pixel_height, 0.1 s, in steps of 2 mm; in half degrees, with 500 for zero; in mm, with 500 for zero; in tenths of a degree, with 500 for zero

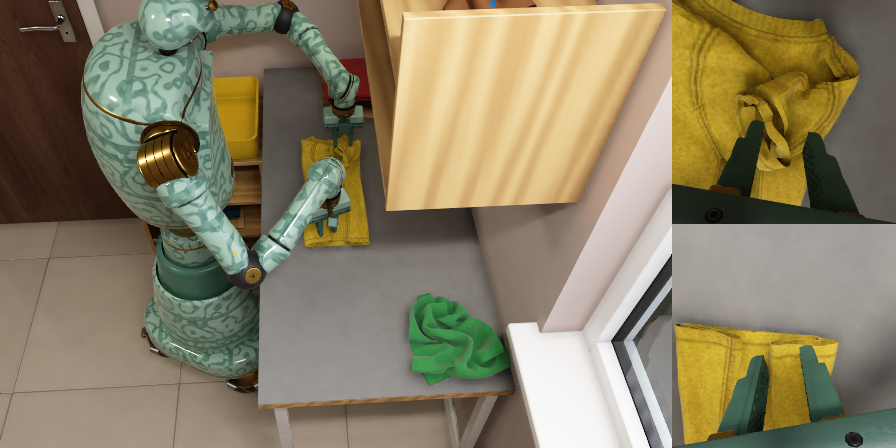R -25 1314 1028, -1 100 0, -92 0 -39, 26. L 20 1317 1358, 0 100 1, 100 0 5, 33. Base. Camera 2193, 0 78 62, 100 0 0

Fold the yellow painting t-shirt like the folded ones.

R326228440 L342141437500500500500 B500500500
